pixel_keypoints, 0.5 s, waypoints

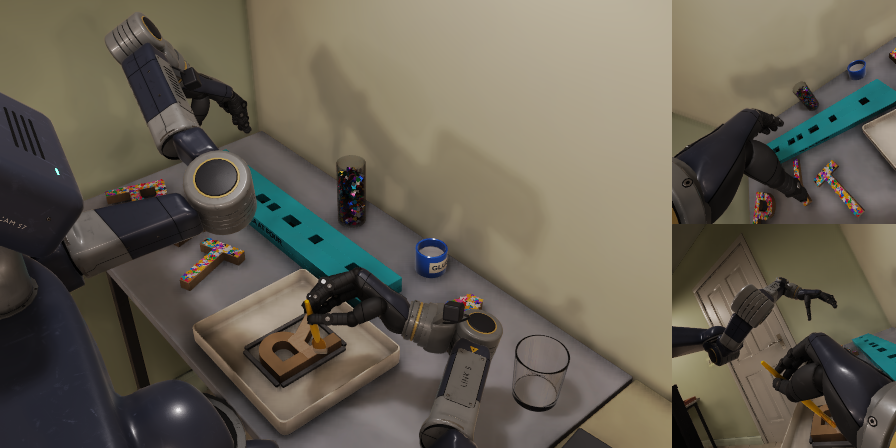R -32 124 1084, -95 30 -13, -33 -88 36, 4, tips 16 35 125, 21 54 126, 4 53 124, -12 50 121, -28 50 109. L -206 -151 1316, 2 80 59, -73 42 -54, 96, tips 15 12 123, 21 -106 124, 4 -106 125, -13 -107 122, -28 -104 102. Base. Camera 926, -2 -80 -59

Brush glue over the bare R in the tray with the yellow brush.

R552589497474630504471611503t501518494i499491497m501496498r500498499 L373275500354388501408353500 B500500500
